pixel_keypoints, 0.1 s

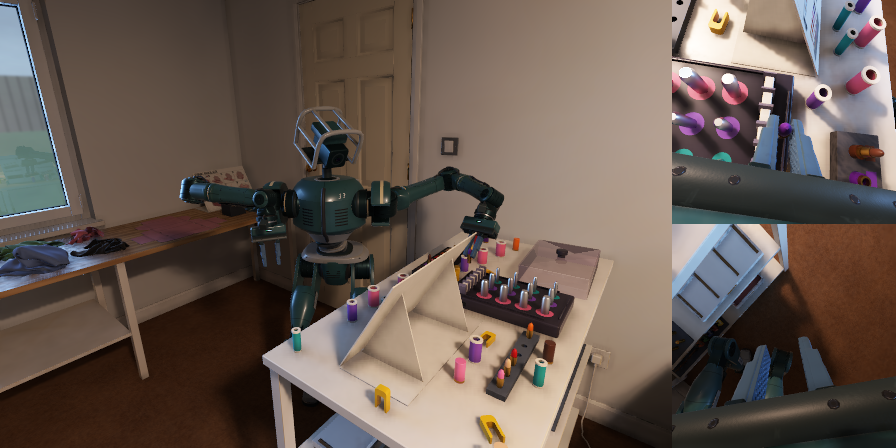R -212 125 1213, 9 99 10, -96 11 -27, 33. L 440 97 1211, -42 89 -19, -70 -19 69, 14. Base. Camera 603, -3 -95 -30

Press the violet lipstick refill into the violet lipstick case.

R431501500 L640489536623534536630537542 B500500500
